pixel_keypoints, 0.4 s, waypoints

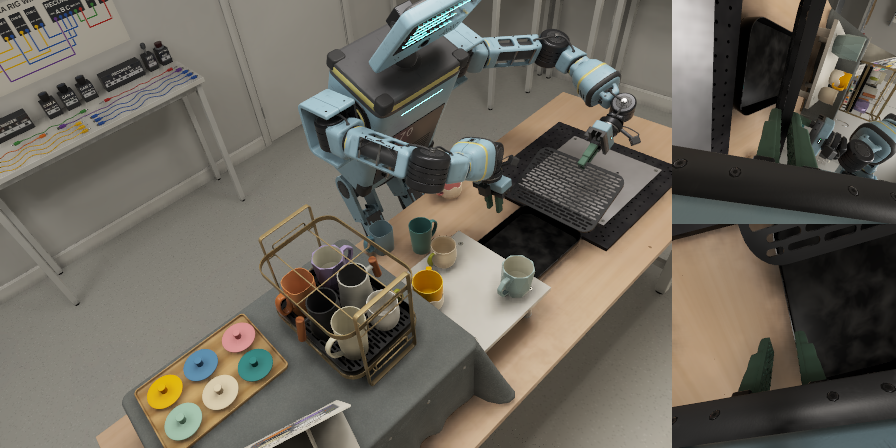R 497 -55 1571, 29 71 64, 60 39 -70, 25. L 754 -185 1527, -58 81 0, -50 -36 -79, 9. Base. Camera 1237, -16 -70 -69

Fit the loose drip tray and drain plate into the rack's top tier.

R658437498655477498667485498 L789313492768366513769369508 B500500500
